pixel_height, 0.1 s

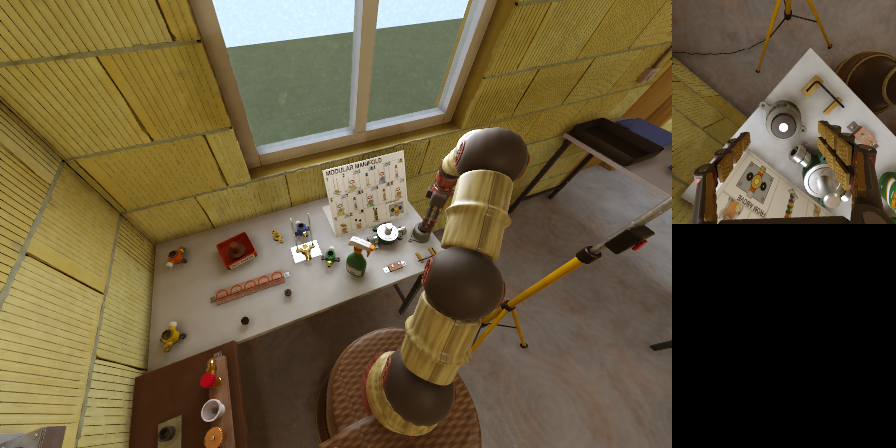R 391 822 663, -1 100 0, -41 0 -91, 104. Base. Camera 946, 0 79 61, 100 0 0

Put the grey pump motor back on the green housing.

R426220112501500499500 B500500500
